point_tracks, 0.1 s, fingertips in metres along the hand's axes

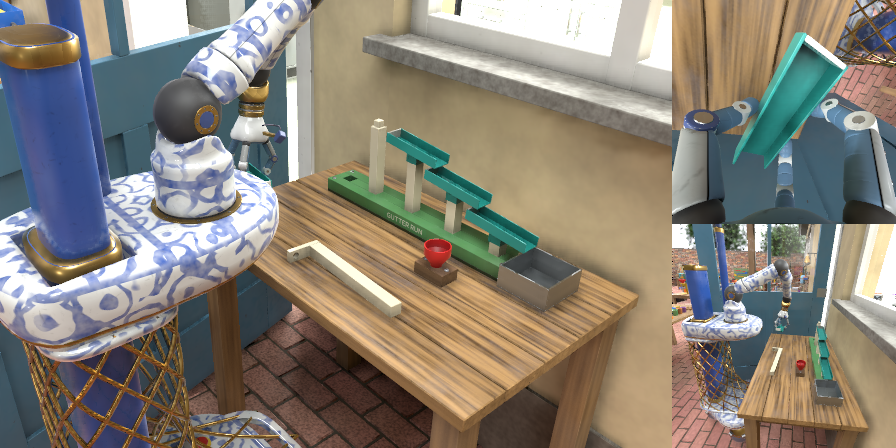R -211 -112 1600, -10 94 32, -90 6 -44, 59, tips 0 -40 147, 31 20 146, -31 20 146. Base. Camera 800, 1 -88 -48
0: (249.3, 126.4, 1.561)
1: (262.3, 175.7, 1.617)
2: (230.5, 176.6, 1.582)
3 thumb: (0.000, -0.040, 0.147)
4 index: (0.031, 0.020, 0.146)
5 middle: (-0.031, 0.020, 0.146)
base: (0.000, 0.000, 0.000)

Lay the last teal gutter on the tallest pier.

0: (262.3, 112.0, 1.552)
1: (274.5, 162.1, 1.602)
2: (247.3, 161.2, 1.593)
3 thumb: (0.000, -0.033, 0.146)
4 index: (0.027, 0.016, 0.145)
5 middle: (-0.028, 0.016, 0.145)
